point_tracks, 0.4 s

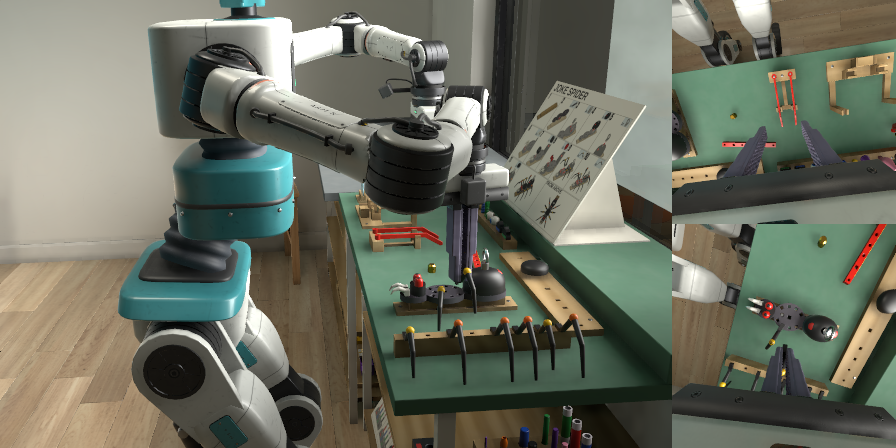R 196 75 1053, 2 95 31, 97 -10 23, 7. L 188 -83 1393, 2 95 31, -7 -31 95, 64. Base. Camera 497, -2 -95 -31
0: (461.7, 197.5, 1.016)
1: (451.2, 271.9, 1.050)
2: (467.1, 269.9, 1.056)
10: (426.3, 126.0, 1.355)
11: (421.2, 178.3, 1.433)
12: (429.2, 188.6, 1.353)
base: (0.000, 0.000, 0.000)

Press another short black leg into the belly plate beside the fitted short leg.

0: (456.7, 205.3, 1.052)
1: (449.0, 276.8, 1.086)
2: (460.1, 275.1, 1.092)
10: (426.2, 126.0, 1.355)
11: (421.2, 178.3, 1.433)
12: (429.2, 188.6, 1.353)
